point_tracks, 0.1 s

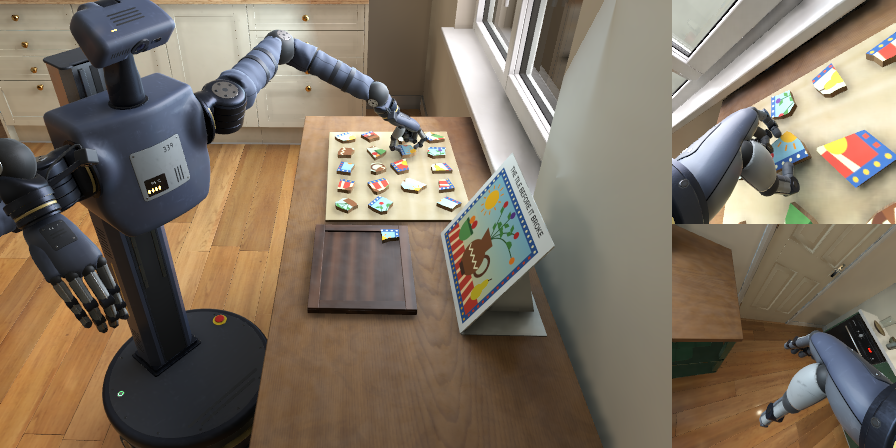R -357 108 814, 1 79 61, 77 39 -51, 96, tips 15 -12 123, 21 106 124, 4 106 125, -13 107 122, -28 104 102. L 225 -232 1729, 0 80 61, -97 14 -18, 25, tips 16 -19 107, 16 -75 108, 6 -43 65, -10 -41 58, -21 -40 52. Base. Camera 891, -1 -79 -61
0: (71.7, 232.3, 0.741)
1: (75.7, 278.2, 0.844)
2: (117.7, 313.5, 0.785)
3: (0.015, -0.012, 0.123)
4: (0.021, 0.106, 0.124)
5: (0.004, 0.106, 0.125)
6: (-0.013, 0.107, 0.122)
7: (-0.028, 0.104, 0.102)
10: (408.8, 115.3, 1.657)
11: (399.1, 150.8, 1.725)
12: (412.6, 149.1, 1.733)
13: (0.016, -0.019, 0.107)
14: (0.016, -0.075, 0.108)
15: (0.006, -0.043, 0.065)
16: (-0.010, -0.041, 0.058)
17: (-0.021, -0.040, 0.052)
base: (0.000, 0.000, 0.000)

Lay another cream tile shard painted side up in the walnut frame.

0: (71.1, 232.4, 0.741)
1: (75.2, 278.3, 0.844)
2: (117.1, 313.7, 0.784)
10: (408.8, 110.9, 1.645)
11: (401.2, 146.5, 1.715)
12: (410.4, 145.5, 1.720)
13: (0.016, -0.026, 0.105)
14: (0.017, -0.068, 0.106)
15: (0.006, -0.043, 0.064)
